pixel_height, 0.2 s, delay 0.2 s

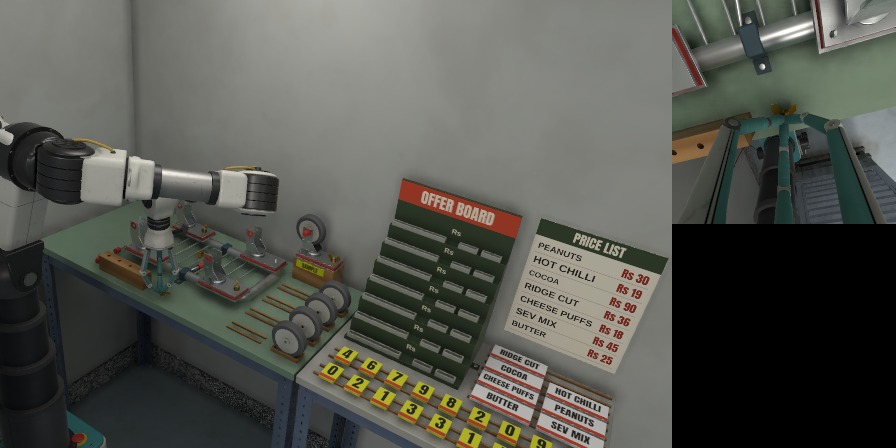R -387 952 1347, 0 100 0, 27 0 -96, 0, tips 0 -5 200, 4 3 200, -5 3 199. Base. Camera 981, 6 45 89, 99 -13 0

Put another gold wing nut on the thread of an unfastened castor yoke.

R156289024500500500500t500509497i489493496m508495496 B500500500
